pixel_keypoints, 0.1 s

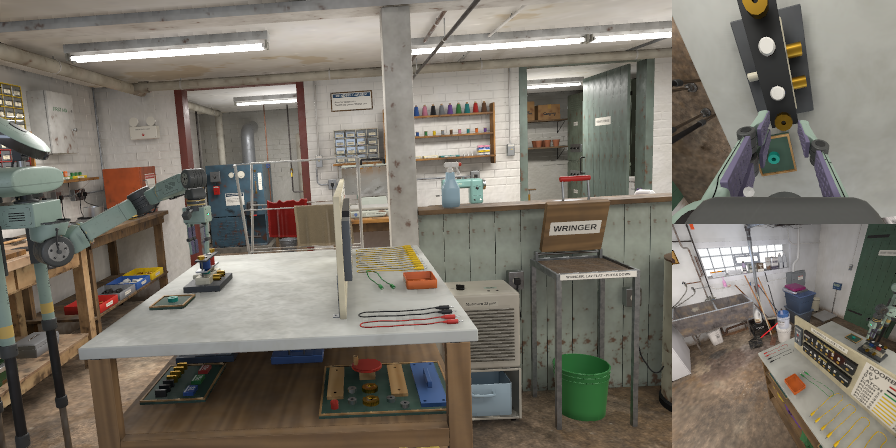R -477 86 1842, 6 99 13, 97 -2 -24, 36. Base. Camera 1316, -6 -99 -13

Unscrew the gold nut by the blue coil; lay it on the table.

R361486500357537500372537500
